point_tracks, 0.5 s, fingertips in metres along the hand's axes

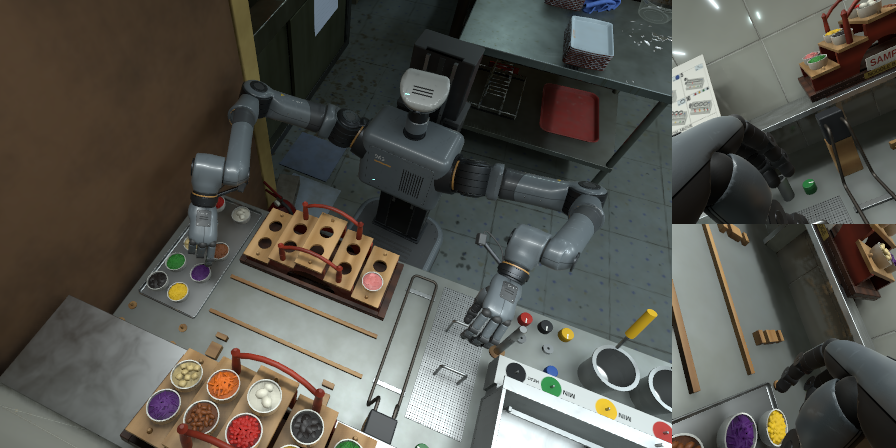R -343 68 1092, -35 58 74, 14 81 -57, 39, tips 16 8 124, 27 84 125, 6 44 74, -13 40 67. L 294 227 923, -40 72 56, 24 -51 83, 36, tips 17 -20 124, 26 -73 125, 6 -73 125, -15 -73 121. Base. Camera 1869, 3 -55 -84
0: (209.0, 222.3, 1.003)
1: (203.6, 239.5, 1.108)
2: (202.8, 258.7, 1.075)
3 thumb: (0.016, 0.008, 0.124)
4 index: (0.027, 0.084, 0.125)
5 middle: (0.006, 0.044, 0.074)
6 ring: (-0.013, 0.040, 0.067)
10: (502.9, 291.7, 0.855)
11: (468.3, 317.0, 0.946)
12: (468.8, 335.3, 0.900)
13 thumb: (0.017, -0.020, 0.124)
14 index: (0.026, -0.073, 0.125)
15 middle: (0.006, -0.073, 0.125)
16 ring: (-0.015, -0.073, 0.121)
base: (0.000, 0.000, 0.000)

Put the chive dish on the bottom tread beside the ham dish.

0: (175.8, 228.0, 1.056)
1: (172.9, 244.8, 1.160)
2: (172.5, 263.1, 1.126)
3 thumb: (0.016, 0.009, 0.124)
5 middle: (0.006, 0.044, 0.075)
10: (502.9, 291.8, 0.855)
11: (468.3, 317.0, 0.946)
12: (468.9, 335.3, 0.900)
14 index: (0.026, -0.074, 0.125)
